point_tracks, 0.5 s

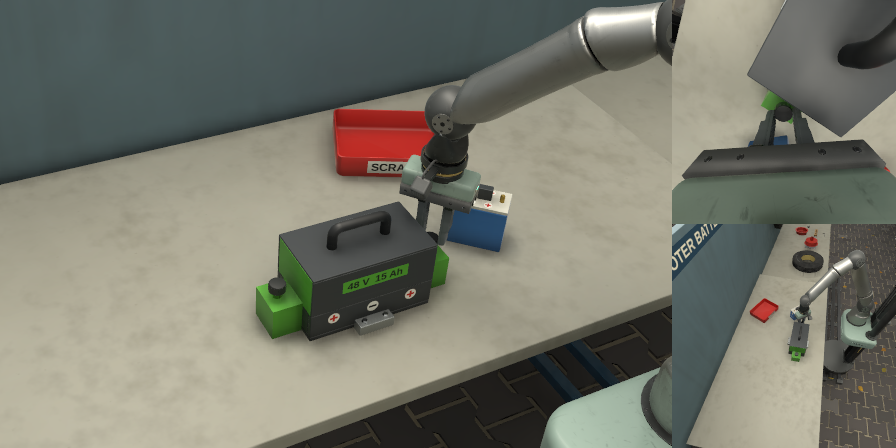R 151 14 1582, -6 78 63, -92 -28 26, 24. Camera 1918, 6 -78 -63
0: (441.3, 169.9, 1.507)
1: (444.7, 235.9, 1.576)
2: (417.9, 227.8, 1.588)

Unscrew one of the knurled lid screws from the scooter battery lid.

0: (442.6, 170.6, 1.505)
1: (447.6, 241.4, 1.566)
2: (417.8, 223.8, 1.595)
